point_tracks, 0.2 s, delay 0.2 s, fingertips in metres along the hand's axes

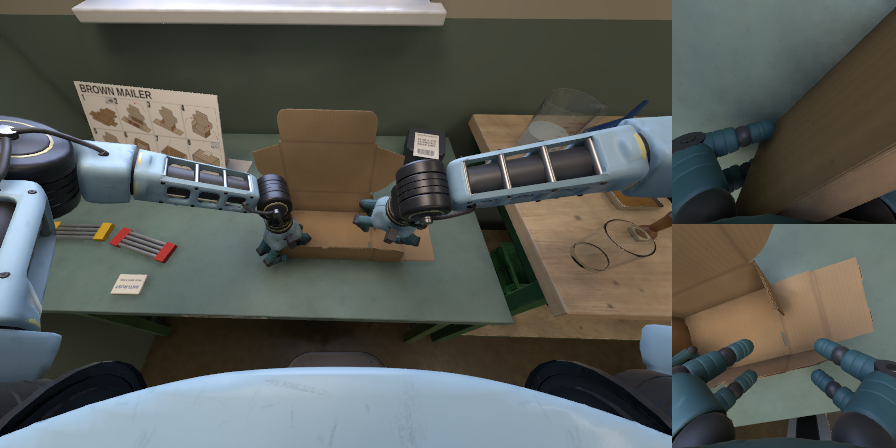R 106 8 541, -5 23 97, 94 35 -3, 57, tips 19 -36 118, 19 36 119, -19 36 119, -19 -37 119. L -131 76 644, -5 58 82, 77 -50 40, 15, tips 18 16 108, 19 -15 107, -19 -17 107, -19 13 107. Base. Head 0 57. Camera 584, 0 -54 -84
0: (398.6, 211.6, 0.424)
1: (366.1, 220.6, 0.542)
2: (398.3, 232.4, 0.540)
3 thumb: (0.019, -0.036, 0.118)
4 index: (0.019, 0.036, 0.119)
5 middle: (-0.019, 0.036, 0.119)
6 ring: (-0.019, -0.037, 0.119)
10: (279.6, 226.1, 0.546)
11: (291.4, 247.9, 0.651)
12: (280.2, 255.2, 0.637)
13 thumb: (0.018, 0.016, 0.108)
14 index: (0.019, -0.015, 0.107)
15 middle: (-0.019, -0.017, 0.107)
16 ring: (-0.019, 0.013, 0.107)
base: (0.000, 0.000, 0.000)
head: (-0.001, 0.998)

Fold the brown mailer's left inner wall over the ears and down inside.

0: (398.1, 210.8, 0.425)
1: (365.7, 220.1, 0.543)
2: (398.0, 231.9, 0.540)
4 index: (0.019, 0.037, 0.119)
5 middle: (-0.019, 0.037, 0.119)
6 ring: (-0.019, -0.036, 0.119)
10: (279.8, 229.1, 0.559)
11: (291.6, 251.1, 0.662)
12: (280.9, 258.1, 0.648)
14 index: (0.019, -0.013, 0.107)
16 ring: (-0.019, 0.012, 0.107)
head: (0.000, 0.998)
